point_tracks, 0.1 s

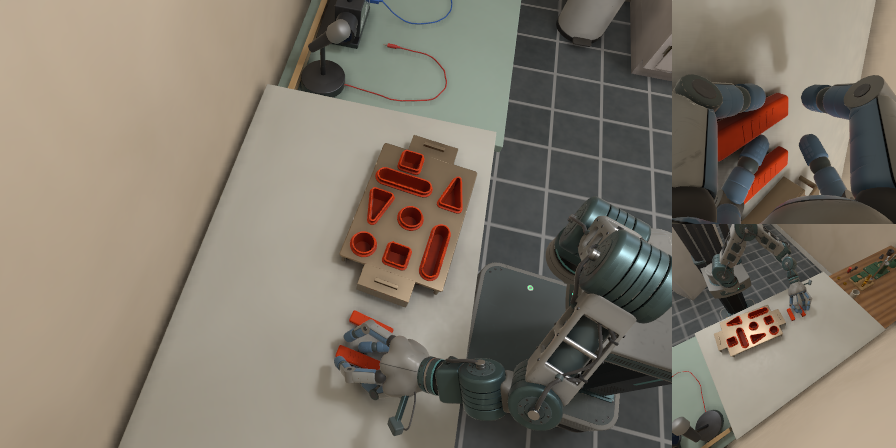R 35 251 903, -74 -1 68, -13 -98 -15, 51, tips 0 -35 158, 34 0 158, 0 34 158, -34 0 158. Base. Camera 961, 1 -42 -91
0: (406.1, 367.7, 0.822)
1: (355.7, 371.3, 0.908)
2: (351.2, 336.6, 0.897)
3: (0.000, -0.035, 0.158)
4: (0.034, 0.000, 0.158)
5: (0.000, 0.034, 0.158)
6: (-0.034, 0.000, 0.158)
base: (0.000, 0.000, 0.000)

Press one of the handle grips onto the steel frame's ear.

0: (407.1, 368.0, 0.823)
1: (356.4, 369.5, 0.909)
2: (352.4, 339.4, 0.899)
3: (0.000, -0.030, 0.158)
4: (0.029, 0.000, 0.158)
5: (0.000, 0.030, 0.158)
6: (-0.030, 0.000, 0.158)
